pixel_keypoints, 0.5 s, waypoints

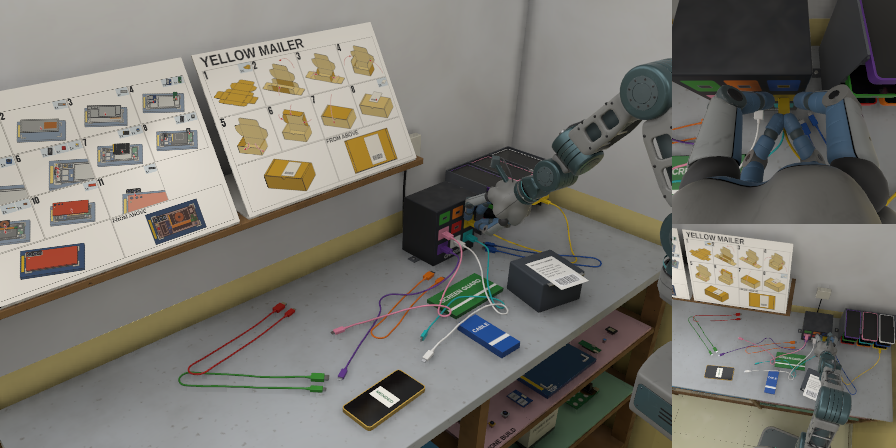R 351 -8 1608, -43 38 82, 87 40 28, 21, tips 0 -30 157, 31 0 157, 0 9 156, -10 0 156. Base. Camera 854, -1 -88 -47

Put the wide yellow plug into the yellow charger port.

R675465499632485497652500501t500505500i495500500m500522501r479500501 B500500501
